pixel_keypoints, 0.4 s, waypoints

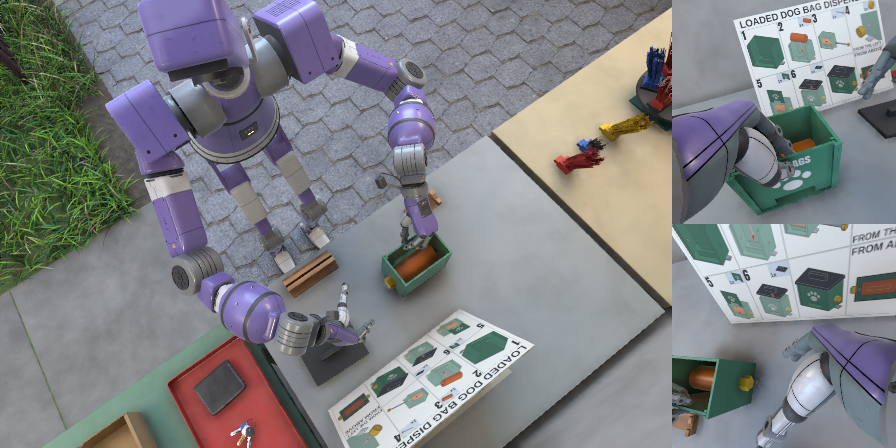R 50 196 1061, 36 -52 78, 49 81 31, 96, tips 15 -12 123, 23 101 126, 6 105 125, -10 40 66. L 180 50 1135, -21 61 77, -59 -70 40, 0, tips 14 -37 124, 23 -51 125, 5 -51 125, -10 -39 58. Base. Camera 2037, -7 -37 -93

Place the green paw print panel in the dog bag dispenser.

R502677500510600503529644497t500515502i500491499m500482500r500500500 L587484501566523502574534499t500501500i500499500m500499500r500499500 B500500500
